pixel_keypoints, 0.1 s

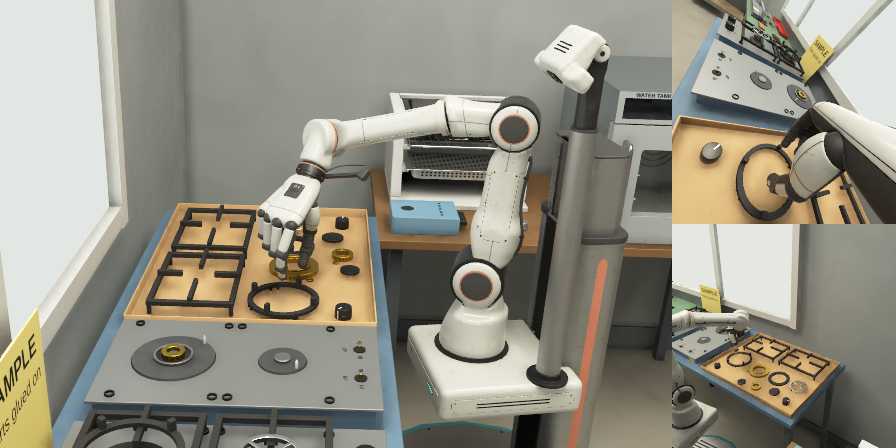R -93 92 1815, -8 94 34, -51 25 -82, 35, tips 21 27 176, 22 105 178, 9 62 105, -14 57 93, -30 55 84. Base. Camera 1676, 3 -93 -38

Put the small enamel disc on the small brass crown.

R474475523478544525464557522t500500500i500501500m500500500r499500500l500500500 B500500500
